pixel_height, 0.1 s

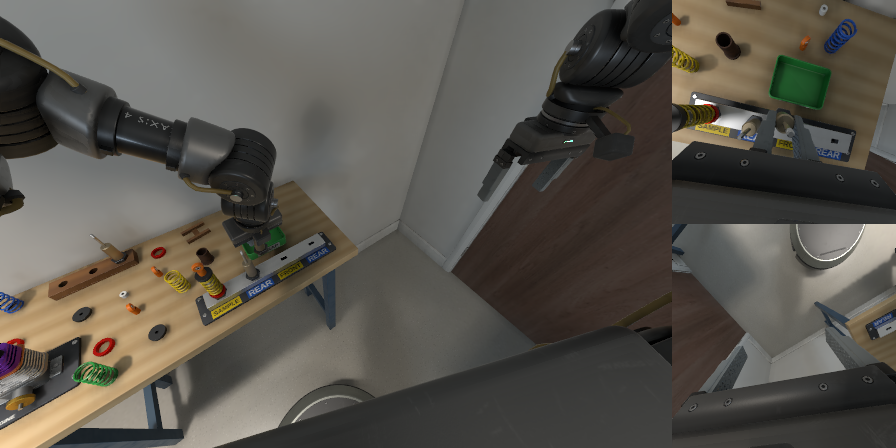R 328 280 335, 0 100 0, -97 0 -23, 110. L -197 459 359, -24 92 31, 80 1 61, 23. Base. Camera 584, 0 75 66, 100 0 0

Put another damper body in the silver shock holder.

R513187304 L273239114500500500477 B500500500
